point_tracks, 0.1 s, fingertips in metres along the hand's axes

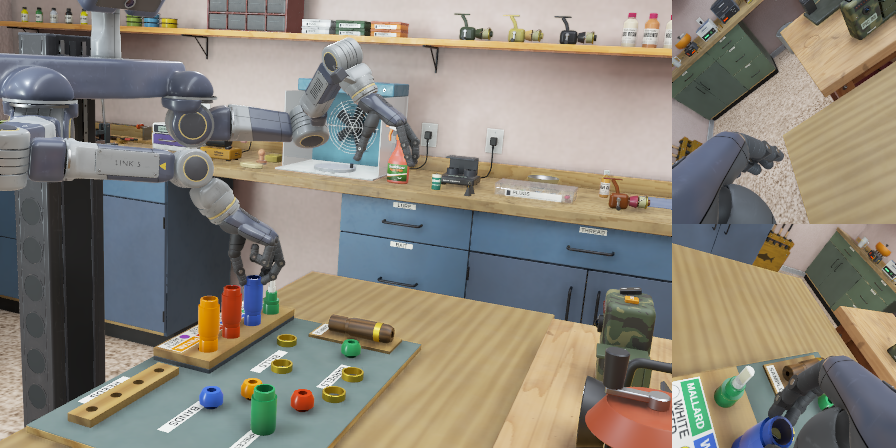R -147 97 1326, -2 97 25, 96 -5 28, 20, tips 14 26 125, 24 59 125, 6 61 123, -10 43 56, -22 42 51. L 103 -141 1559, -6 97 22, -95 -13 30, 96, tips 15 12 123, 21 -106 124, 4 -106 125, -13 -107 122, -28 -104 102. Base. Camera 511, 6 -97 -22
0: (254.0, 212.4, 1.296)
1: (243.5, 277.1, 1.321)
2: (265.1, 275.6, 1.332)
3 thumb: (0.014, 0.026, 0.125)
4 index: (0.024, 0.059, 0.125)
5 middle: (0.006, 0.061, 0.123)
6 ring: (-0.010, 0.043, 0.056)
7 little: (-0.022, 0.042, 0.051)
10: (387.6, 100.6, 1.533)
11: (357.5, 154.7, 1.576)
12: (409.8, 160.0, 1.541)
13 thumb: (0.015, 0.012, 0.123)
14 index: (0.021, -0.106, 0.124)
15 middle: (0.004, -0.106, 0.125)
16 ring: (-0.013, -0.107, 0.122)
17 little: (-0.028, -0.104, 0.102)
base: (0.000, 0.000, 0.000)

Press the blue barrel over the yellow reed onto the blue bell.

0: (254.0, 218.6, 1.297)
1: (246.8, 282.8, 1.324)
2: (260.4, 282.0, 1.331)
3 thumb: (0.018, 0.056, 0.115)
4 index: (0.021, 0.045, 0.120)
5 middle: (0.006, 0.052, 0.120)
6 ring: (-0.011, 0.042, 0.056)
7 little: (-0.021, 0.041, 0.051)
10: (388.4, 101.0, 1.532)
11: (358.2, 155.0, 1.576)
12: (410.5, 160.4, 1.541)
